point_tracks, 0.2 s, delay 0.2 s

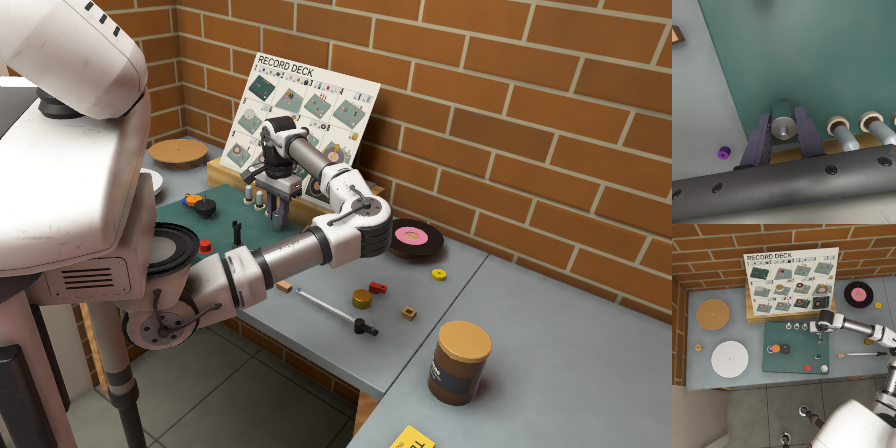R -145 -18 1207, -8 84 53, -79 -38 48, 26. Base. Camera 719, 8 -85 -52
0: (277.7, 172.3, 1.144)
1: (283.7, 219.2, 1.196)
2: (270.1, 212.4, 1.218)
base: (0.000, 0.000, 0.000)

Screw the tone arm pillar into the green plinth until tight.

0: (277.7, 172.4, 1.143)
1: (276.0, 220.0, 1.190)
2: (277.4, 211.9, 1.223)
